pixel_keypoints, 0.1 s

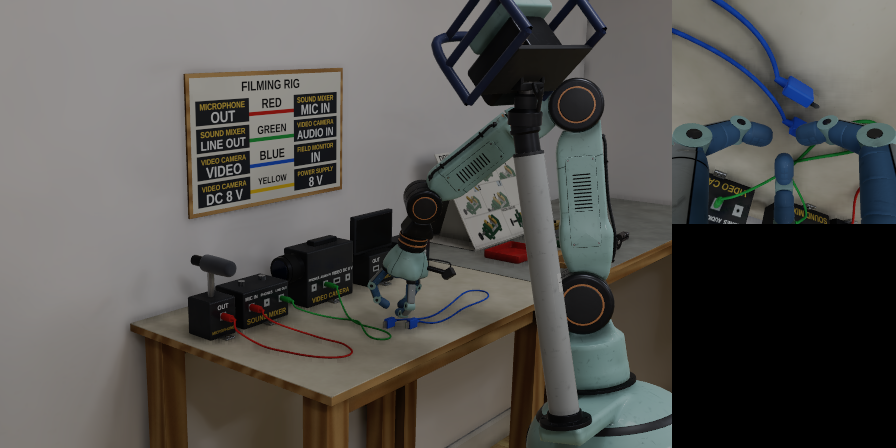R 125 183 1826, -20 91 38, -66 16 -73, 25, tips 0 -20 133, 18 10 133, -17 10 133. Base. Camera 603, 0 -98 -21

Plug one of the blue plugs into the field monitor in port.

R572561504566631504553638504t500500500i500500500m500500500 B500500500
